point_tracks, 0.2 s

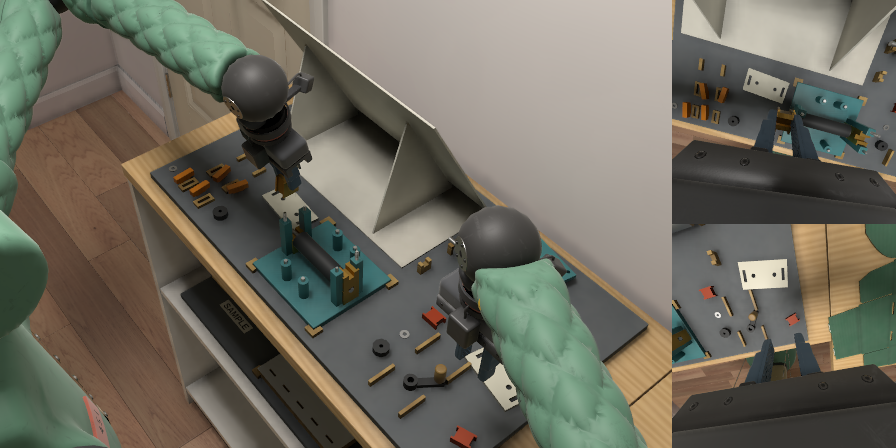R 172 168 1023, 1 69 73, 61 57 -55, 30. L -75 -74 1274, 15 51 85, 65 60 -47, 21. Camera 1033, -1 -68 -73
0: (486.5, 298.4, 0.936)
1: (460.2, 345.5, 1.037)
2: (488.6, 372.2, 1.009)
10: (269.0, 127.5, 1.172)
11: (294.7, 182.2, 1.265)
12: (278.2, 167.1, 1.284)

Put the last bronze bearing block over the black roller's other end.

0: (486.6, 298.9, 0.935)
1: (460.4, 346.1, 1.036)
2: (488.8, 372.8, 1.009)
10: (276.4, 144.0, 1.157)
11: (297.2, 194.7, 1.254)
12: (289.4, 186.7, 1.264)
